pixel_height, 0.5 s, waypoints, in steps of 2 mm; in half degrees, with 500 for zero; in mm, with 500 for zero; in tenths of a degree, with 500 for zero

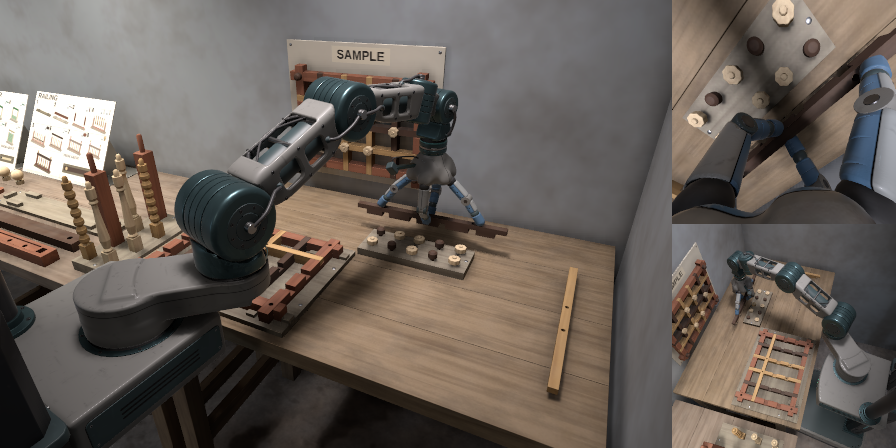R 201 540 1006, 0 100 0, 46 -1 89, 9, tips 0 -14 156, 118 0 143, 0 14 156, -118 0 143. Base. Camera 1410, -1 48 87, 100 3 0

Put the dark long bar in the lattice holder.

R351217444496500502491t500528481i493500505m500460467r506500505 B500500500
